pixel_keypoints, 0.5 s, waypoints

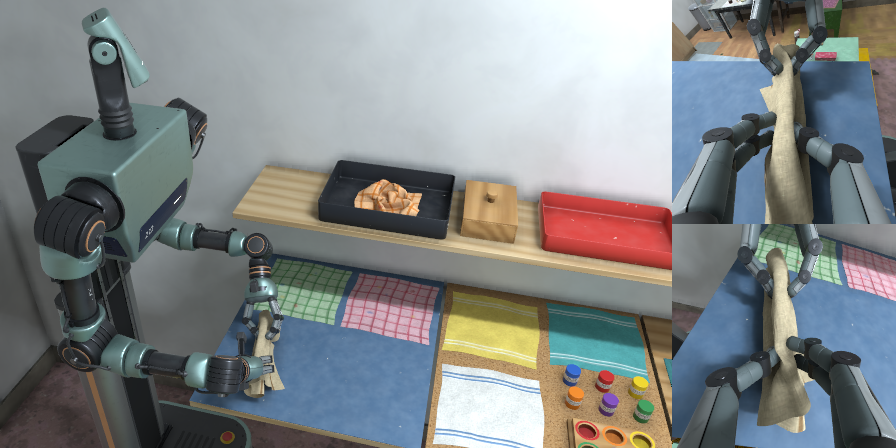R -195 348 1481, 17 14 98, 98 -13 -15, 7, tips 0 -11 144, 12 10 145, -12 16 147. L -191 289 1567, 9 96 -26, -98 13 15, 11, tips 0 12 145, 12 -15 146, -12 -15 145. Base. Camera 1975, 2 -82 -56

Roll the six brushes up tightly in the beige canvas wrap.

R409708494421702494428702494t500504498i500499499m500494498 L429589496427658495434657495t500495498i500506498m500502499 B500500500
